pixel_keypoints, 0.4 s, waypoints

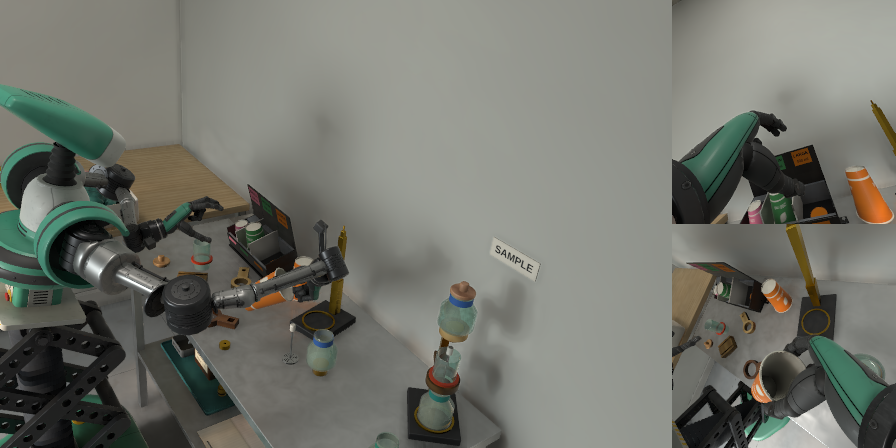R -138 152 1525, -90 26 35, 42 24 88, 76, tips 15 2 125, 23 94 125, 7 93 125, -9 41 61, -21 40 55. L -355 -2 1753, 85 27 46, -34 94 7, 84, tips 15 3 125, 24 -96 125, 7 -96 125, -10 -41 66, -21 -39 60. Base. Camera 1795, 10 -89 -45

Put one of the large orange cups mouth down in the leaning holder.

R473559545424550544436562535t500504500i500498500m500499500r500500500l500500500 L323498486364531479369483466t500500500i500500500m500500500r500500499l500500500 B500500500
